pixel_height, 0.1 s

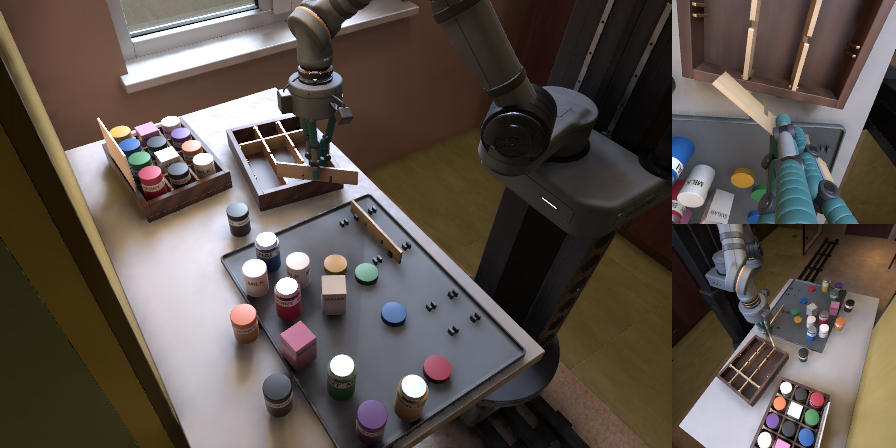R -27 685 826, 1 99 -12, 19 11 98, 11. Camera 779, 1 72 70, 100 -2 0

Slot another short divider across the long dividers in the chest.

R306158094496481502489
